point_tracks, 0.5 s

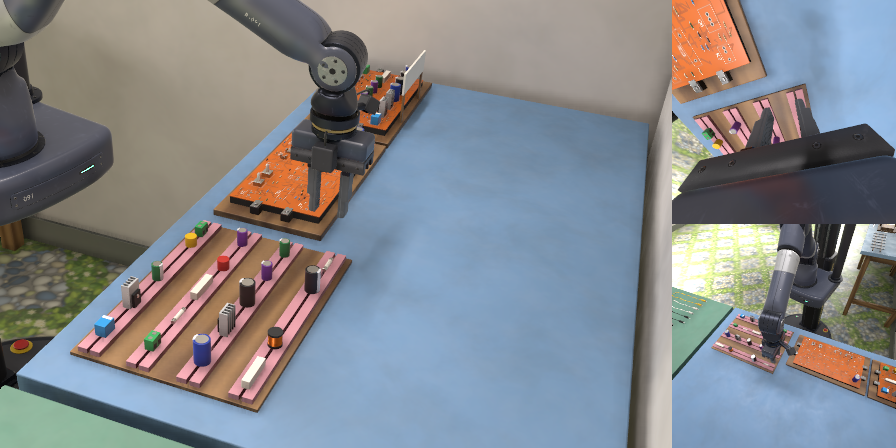R -11 -28 1218, -7 85 52, 94 23 -26, 34. Base. Camera 696, 6 -85 -52
0: (332.8, 130.5, 1.156)
1: (310.7, 199.9, 1.225)
2: (344.7, 208.0, 1.211)
base: (0.000, 0.000, 0.000)

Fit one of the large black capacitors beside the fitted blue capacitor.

0: (319.8, 169.4, 1.076)
1: (296.9, 241.4, 1.145)
2: (333.1, 250.6, 1.132)
